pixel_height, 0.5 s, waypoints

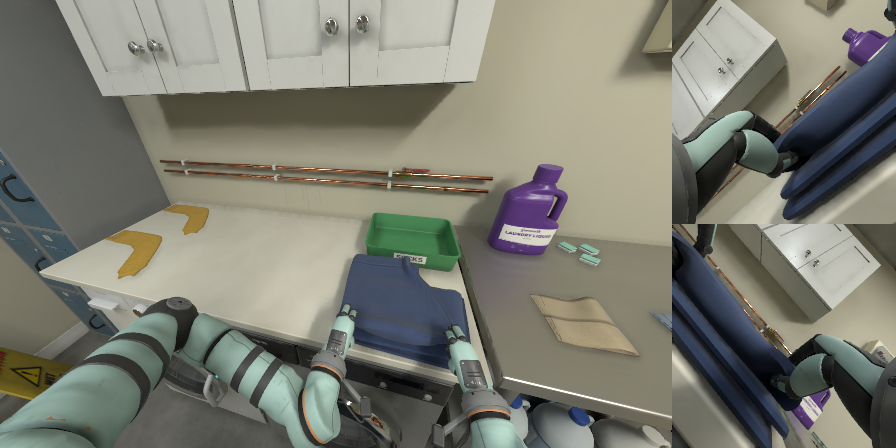R 222 463 281, 13 58 80, -2 -81 59, 2, tips 14 35 103, 13 51 106, 3 50 105. L 25 463 335, 27 58 77, -15 81 -56, 5, tips 15 -34 103, 14 -52 106, 2 -50 105. Base. Head 15 24. Camera 518, -2 51 86, 100 3 0

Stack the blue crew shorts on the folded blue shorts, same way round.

R447339054500500500516t497486502i505502500m500504500 L352318055500500500512t497510501i504499499m502497499 B500500500 E500500
